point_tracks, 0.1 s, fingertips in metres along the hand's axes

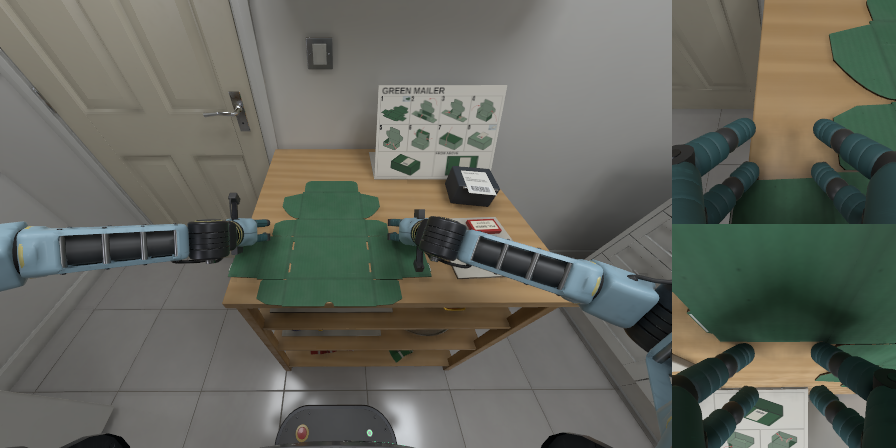R 193 12 635, 0 -6 100, -100 0 0, 39, tips 18 -29 131, 19 27 131, -19 28 131, -19 -28 131. L -230 13 635, 0 -7 100, 100 0 0, 40, tips 19 28 131, 19 -28 131, -19 -27 131, -19 29 131. Base. Head 0 47. Camera 501, 0 -68 -73
0: (420.1, 231.6, 0.516)
1: (414.5, 227.3, 0.635)
2: (393.3, 227.3, 0.635)
3 thumb: (0.018, -0.029, 0.131)
4 index: (0.019, 0.027, 0.131)
5 middle: (-0.019, 0.028, 0.131)
6 ring: (-0.019, -0.028, 0.131)
10: (233.2, 232.3, 0.515)
11: (263.3, 227.7, 0.635)
12: (241.7, 227.7, 0.635)
13 thumb: (0.019, 0.028, 0.131)
14 index: (0.019, -0.028, 0.131)
15 middle: (-0.019, -0.027, 0.131)
16 ring: (-0.019, 0.029, 0.131)
base: (0.000, 0.000, 0.000)
head: (-0.002, 0.821)

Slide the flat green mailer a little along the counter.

0: (416.9, 238.4, 0.505)
1: (412.0, 233.1, 0.624)
2: (390.1, 233.1, 0.624)
3 thumb: (0.019, -0.028, 0.132)
4 index: (0.019, 0.028, 0.131)
6 ring: (-0.019, -0.029, 0.131)
10: (226.5, 239.7, 0.505)
11: (258.1, 234.1, 0.625)
12: (236.3, 234.1, 0.625)
13 thumb: (0.019, 0.028, 0.130)
15 middle: (-0.019, -0.029, 0.131)
16 ring: (-0.019, 0.028, 0.131)
head: (0.001, 0.820)
